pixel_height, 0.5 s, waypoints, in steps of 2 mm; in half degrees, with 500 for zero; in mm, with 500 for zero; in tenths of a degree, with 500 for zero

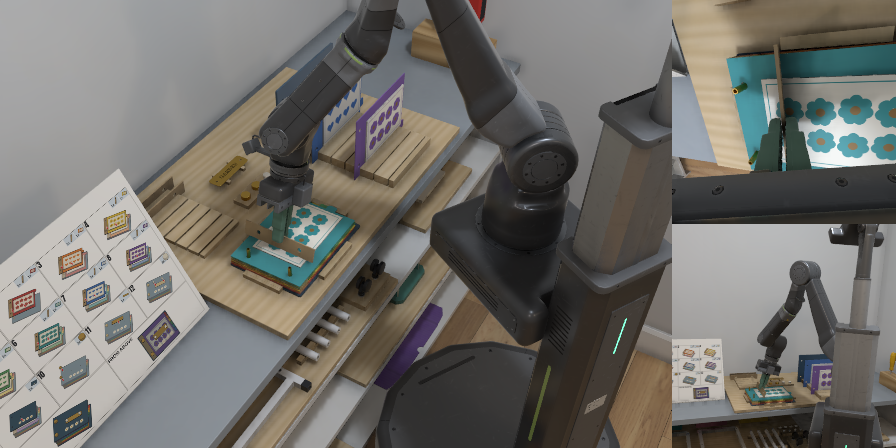R -108 1089 1104, -15 96 -25, 50 29 82, 4. Base. Camera 1961, 0 69 72, 100 1 0

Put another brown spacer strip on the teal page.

R279233437500500500542 B500500500
